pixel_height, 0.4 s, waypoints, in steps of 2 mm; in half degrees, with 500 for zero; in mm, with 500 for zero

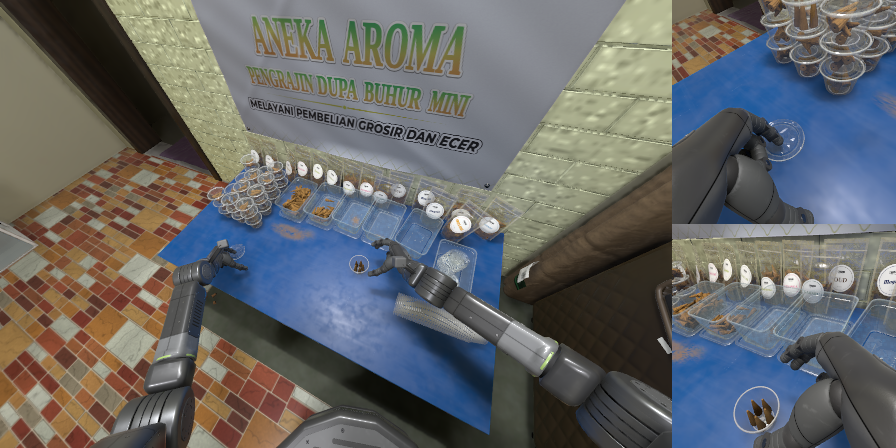R 75 640 316, -67 72 18, 25 0 97, 84, tips 15 -2 124, 24 96 125, 6 96 125, -10 40 66, -21 39 60. L -402 706 364, 35 91 24, 66 -6 -75, 53, tips 15 1 124, 14 -92 126, 6 -43 74, -10 -40 66, -22 -39 59. Camera 1027, -6 81 58, 100 7 0

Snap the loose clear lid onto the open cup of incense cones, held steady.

R373258193500500500501t500499500i500500500r500501500l500500501 L232249165503500503501t500500500i501499500m500500500l500500500
